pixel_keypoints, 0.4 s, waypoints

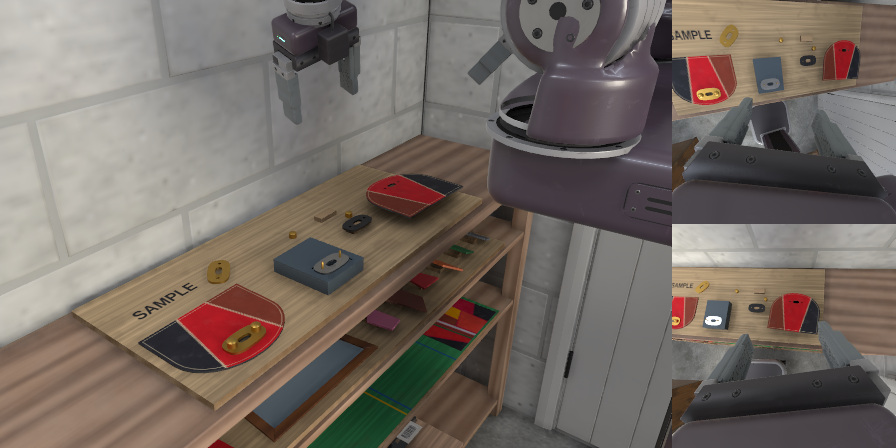R 254 -268 1010, -56 56 61, 42 -45 79, 90. L -20 -169 788, 5 65 76, 79 -49 37, 83. Base. Camera 539, -1 -89 -46

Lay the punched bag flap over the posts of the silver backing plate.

R647218528617329533621305511 L420321607453410580407432606
